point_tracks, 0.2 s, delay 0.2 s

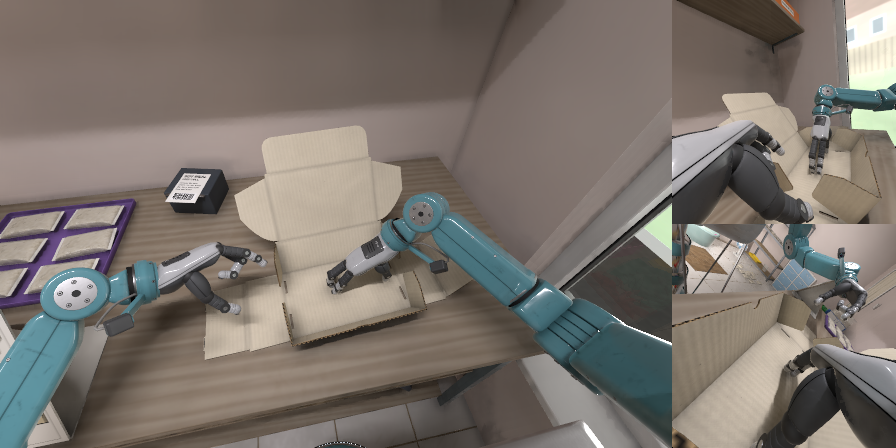R 53 129 616, -4 63 77, -97 15 -18, 96, tips 15 -13 122, 21 105 124, 4 106 125. L -157 106 495, 69 52 50, -42 85 -31, 50, tips 15 -3 124, 15 -91 126, 6 -44 74. Base. Head -11 48. Camera 556, 0 -67 -74
0: (366.1, 251.5, 0.523)
1: (384.0, 276.7, 0.626)
2: (333.4, 286.8, 0.605)
3: (0.015, -0.013, 0.122)
4: (0.021, 0.105, 0.124)
5: (0.004, 0.106, 0.125)
10: (180.8, 251.1, 0.435)
11: (235.9, 301.7, 0.485)
12: (256.4, 265.5, 0.506)
13: (0.015, -0.003, 0.124)
14: (0.015, -0.091, 0.126)
15: (0.006, -0.044, 0.074)
base: (0.000, 0.000, 0.000)
head: (-0.199, 0.834)

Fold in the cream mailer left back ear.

0: (365.4, 256.2, 0.534)
1: (382.5, 281.1, 0.635)
2: (335.9, 290.7, 0.616)
3: (0.016, -0.008, 0.123)
4: (0.021, 0.106, 0.125)
5: (0.003, 0.102, 0.126)
10: (179.0, 258.2, 0.463)
11: (241.8, 299.7, 0.494)
12: (255.5, 262.0, 0.520)
15: (0.006, -0.044, 0.075)
base: (0.000, 0.000, 0.001)
head: (-0.198, 0.834)
